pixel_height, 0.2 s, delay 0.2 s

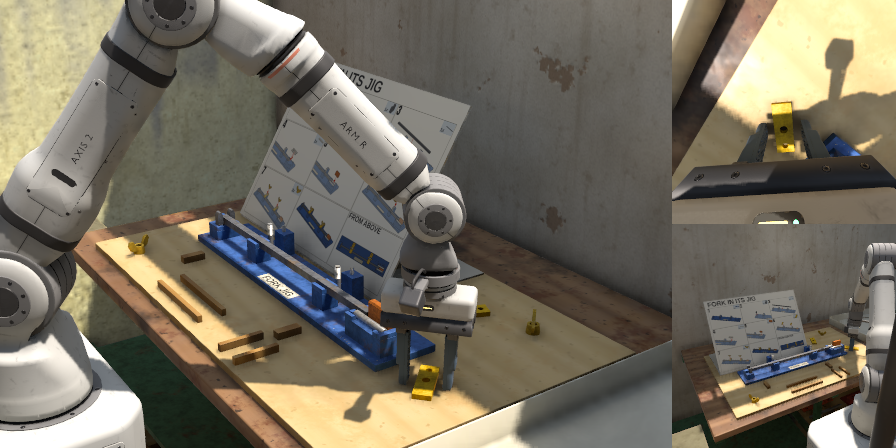R 110 607 1014, -1 100 0, -97 -1 25, 44. Base. Camera 632, 0 37 93, 100 0 0

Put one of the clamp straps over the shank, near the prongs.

R425375025500500500460 B500500500
